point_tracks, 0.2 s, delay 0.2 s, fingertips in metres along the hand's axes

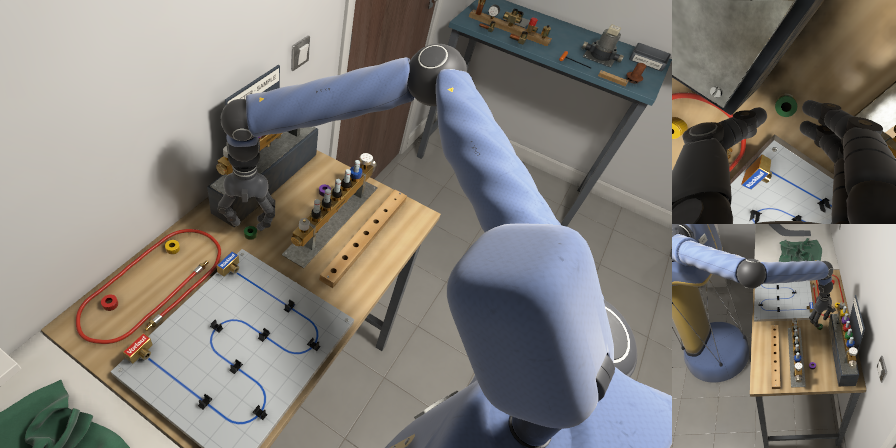R -241 -11 1391, -8 66 74, 100 2 10, 45, tips 0 -34 176, 15 33 178, -15 33 178. Camera 1118, 9 -66 -75
0: (245.3, 187.9, 1.301)
1: (235.3, 218.9, 1.387)
2: (259.4, 219.4, 1.394)
3 thumb: (0.000, -0.034, 0.176)
4 index: (0.015, 0.033, 0.178)
5 middle: (-0.015, 0.033, 0.178)

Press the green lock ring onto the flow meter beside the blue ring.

0: (246.0, 192.6, 1.316)
1: (235.7, 222.8, 1.402)
2: (259.7, 223.3, 1.408)
5 middle: (-0.015, 0.034, 0.178)
